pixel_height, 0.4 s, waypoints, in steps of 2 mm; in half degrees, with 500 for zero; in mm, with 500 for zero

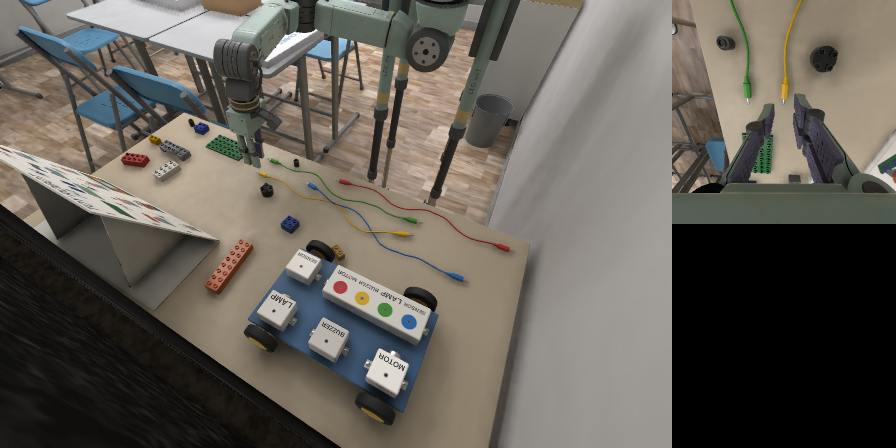R -210 529 637, -6 100 3, -41 0 -91, 24. Camera 1357, 0 79 61, 100 0 0

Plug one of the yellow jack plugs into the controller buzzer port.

R266172390500510500500
